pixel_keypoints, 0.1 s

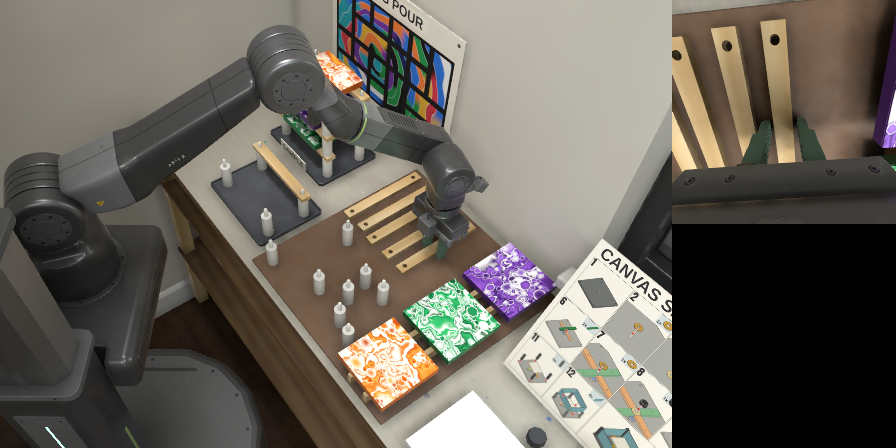R 202 47 1374, -1 63 78, 58 64 -51, 31. Base. Camera 1919, 0 -63 -78

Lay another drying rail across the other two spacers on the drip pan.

R604476500594527494600537506 B500500500
